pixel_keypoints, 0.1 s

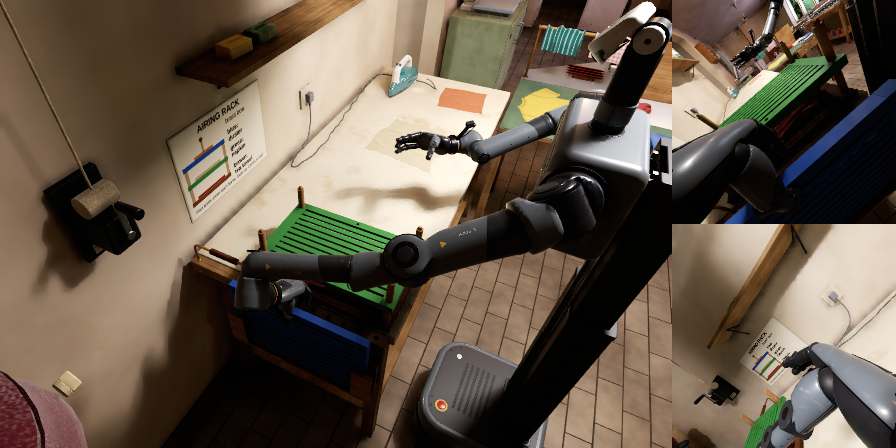R 251 -241 1376, -69 49 -53, -72 -48 50, 96, tips 17 -13 122, 29 106 124, 6 107 124, -18 107 121. L -104 226 1131, 5 68 74, -54 64 -55, 45, tips 17 -16 124, 26 -78 125, 6 -77 125, -15 -78 121. Base. Camera 1885, 0 -72 -69

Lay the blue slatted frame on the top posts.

R597367500t500501501i500500500m500500500r500500500 L454588503452642500468612504t500500500i500500500m500500501r500500500 B500500500
